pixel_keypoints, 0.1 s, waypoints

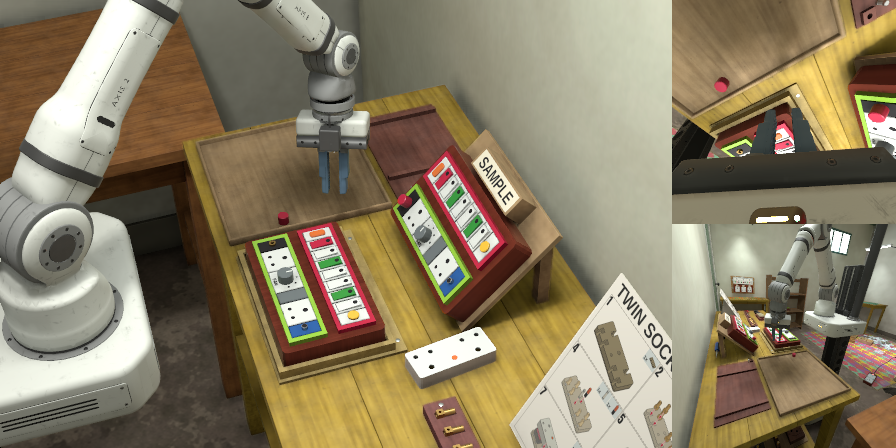R -2 -63 1806, 3 89 46, 99 4 -14, 17. Base. Camera 1225, -6 -76 -65

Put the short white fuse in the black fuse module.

R513321511503422512526424512 B500500500
